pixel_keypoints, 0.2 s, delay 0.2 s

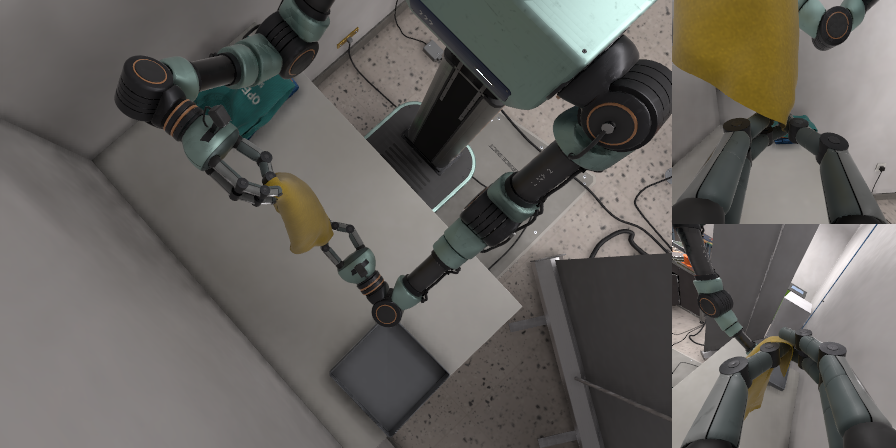R -99 -52 722, 77 62 14, -45 69 -57, 0, tips 0 -1 144, 12 3 147, -12 6 147. L -20 3 1061, -60 -80 -6, 79 -60 7, 0, tips 0 2 145, 12 -2 147, -12 -1 145. Base. Camera 1322, 0 -10 -99

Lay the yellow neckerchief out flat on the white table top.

R371373500439441502430455498t500524483i500477486m500477487 L522563497494495497485505497t500474482i500524486m500519489
